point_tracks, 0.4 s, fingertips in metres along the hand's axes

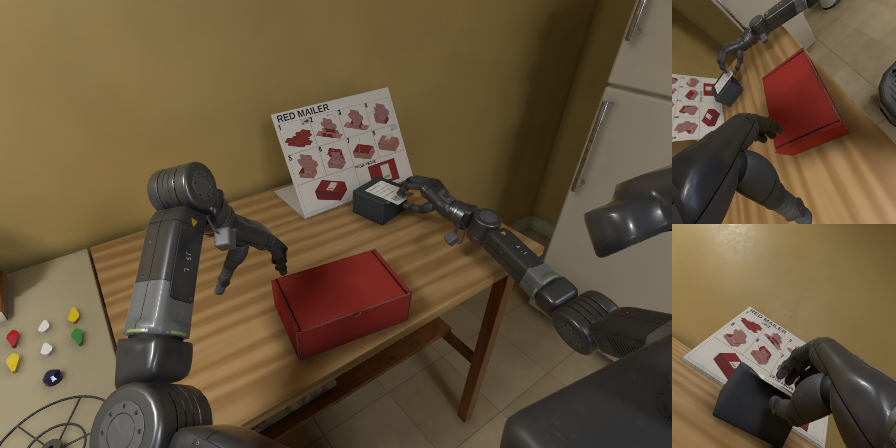R 186 -69 1105, -64 6 76, -36 -90 -23, 23, tips 15 28 125, 21 66 125, 4 66 126, -12 66 122, -28 69 109. L -150 97 729, -14 83 54, -80 23 -55, 96, tips 15 13 123, 21 -107 123, 4 -108 125, -12 -108 121, -28 -105 102. Base. Camera 1496, -2 -82 -57
0: (440.9, 192.4, 1.014)
1: (406.2, 204.8, 1.110)
2: (401.1, 190.3, 1.100)
3 thumb: (0.015, 0.028, 0.125)
4 index: (0.021, 0.066, 0.125)
5 middle: (0.004, 0.066, 0.126)
6 ring: (-0.012, 0.066, 0.122)
7 little: (-0.028, 0.069, 0.109)
10: (253.1, 221.2, 0.664)
11: (220.2, 287.4, 0.697)
12: (279.7, 267.7, 0.761)
13 thumb: (0.015, 0.013, 0.123)
14 index: (0.021, -0.107, 0.123)
15 middle: (0.004, -0.108, 0.125)
16 ring: (-0.012, -0.108, 0.121)
17 little: (-0.028, -0.105, 0.102)
base: (0.000, 0.000, 0.000)

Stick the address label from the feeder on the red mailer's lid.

0: (439.4, 192.3, 1.017)
1: (404.9, 204.6, 1.113)
2: (399.8, 190.1, 1.103)
6 ring: (-0.013, 0.067, 0.122)
10: (253.2, 221.7, 0.664)
11: (220.3, 287.8, 0.697)
12: (279.8, 268.1, 0.761)
